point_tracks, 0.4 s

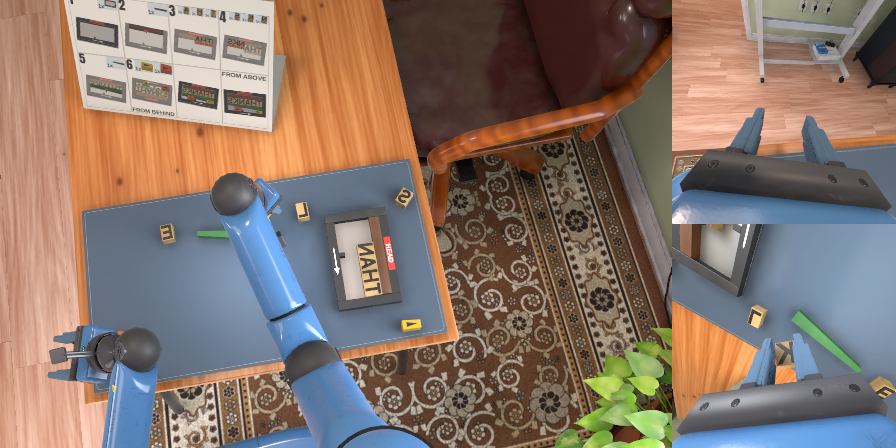R -134 -18 1454, 16 13 98, -65 76 0, 27. L -503 244 1351, -79 16 59, 4 -95 31, 54. Base. Camera 2211, 0 -32 -95
0: (250.0, 203.9, 1.336)
1: (274.6, 204.6, 1.454)
2: (259.0, 222.7, 1.454)
10: (99.2, 352.7, 1.279)
11: (63.1, 336.3, 1.362)
12: (56.7, 377.0, 1.339)
base: (0.000, 0.000, 0.000)

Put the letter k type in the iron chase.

0: (281.2, 201.5, 1.344)
1: (316.9, 195.8, 1.448)
2: (311.8, 217.2, 1.450)
10: (99.3, 352.7, 1.279)
11: (63.1, 336.3, 1.362)
12: (56.7, 377.0, 1.339)
